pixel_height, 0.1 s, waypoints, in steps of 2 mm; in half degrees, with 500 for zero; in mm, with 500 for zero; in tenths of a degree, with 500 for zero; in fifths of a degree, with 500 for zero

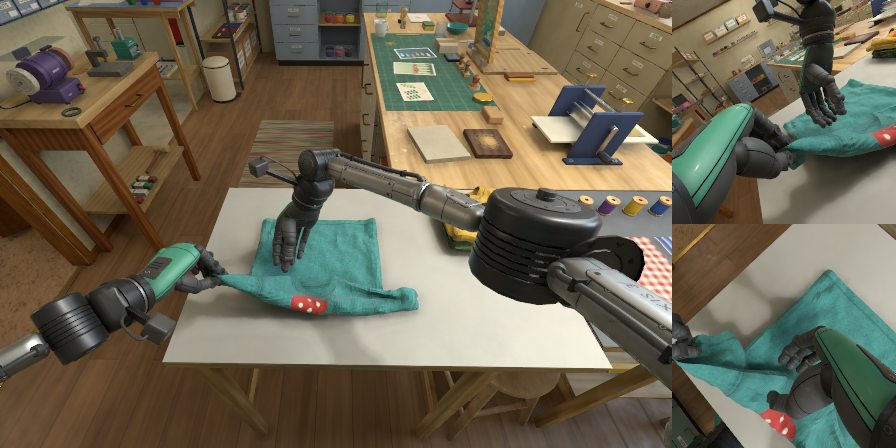R -108 507 373, -16 70 -69, -38 61 70, 39, tips 15 20 124, 21 74 125, 4 74 125, -12 75 122, -28 77 109. L -214 473 315, 31 89 34, -19 41 -89, 0, tips 16 -41 124, 22 -52 126, 4 -46 124, -13 -47 122, -28 -49 109. Base. Head 0 46. Camera 1453, 0 73 69, 100 0 0

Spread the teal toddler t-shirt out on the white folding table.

R280269468504500498501t500500500i500501500m500500500r500500500l500500500 L217276490501499501500t506459475i496527487m501510494r500499500l500499500 B500499501 E504500
